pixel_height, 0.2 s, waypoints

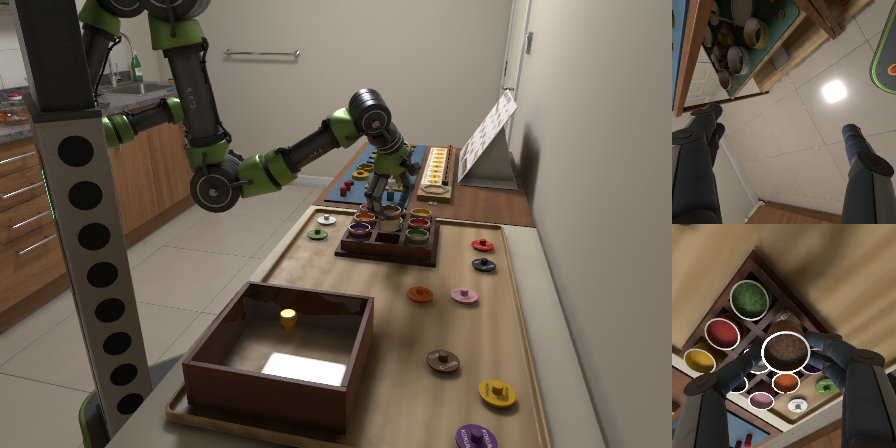R 125 396 996, 0 100 0, -80 0 -59, 42, tips 0 -29 144, 12 30 146, -12 30 146. L -351 453 1437, 47 82 32, -68 57 -46, 126, tips 0 75 145, 12 -74 147, -12 -74 147. Base. Camera 510, 0 40 92, 100 -1 0

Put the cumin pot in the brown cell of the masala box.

R389214101500500500485t500515496i500486497m500487497 L223173056 B500500500
